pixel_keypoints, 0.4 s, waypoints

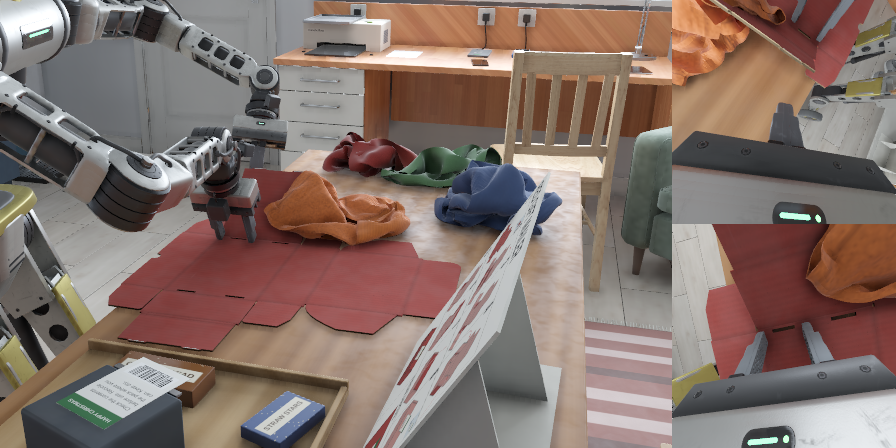R -183 17 1408, 10 69 72, 97 9 -23, 50. L -164 -96 1569, -7 96 -28, -99 -10 -11, 0. Base. Camera 534, 1 -93 -35

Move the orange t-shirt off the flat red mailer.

R386446503381515503418520502 L412347506401422496417427503
